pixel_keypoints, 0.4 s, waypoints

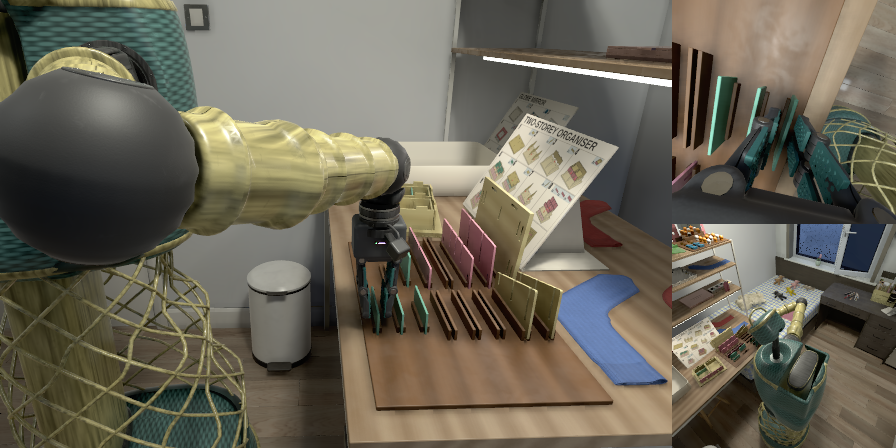R 66 129 803, -1 93 36, -100 1 -5, 22. Base. Camera 460, 1 -93 -37

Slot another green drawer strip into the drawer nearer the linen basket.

R541514500544613500532613501 B500500500
